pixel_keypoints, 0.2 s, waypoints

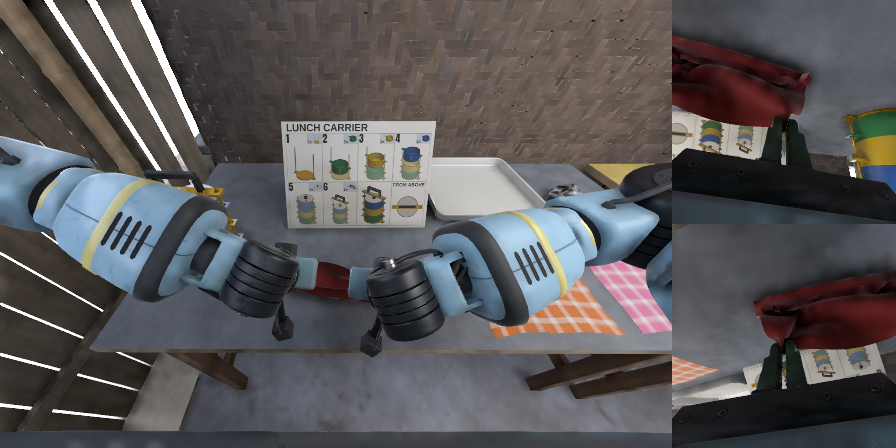R 78 113 464, 0 13 99, -99 -10 2, 7. L -88 89 470, 0 13 99, -99 -10 2, 7. Base. Head 0 46. Camera 1306, 0 -70 -72

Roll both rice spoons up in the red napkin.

R549620484541596490531595489 L441598486451578491461579492 B500500500
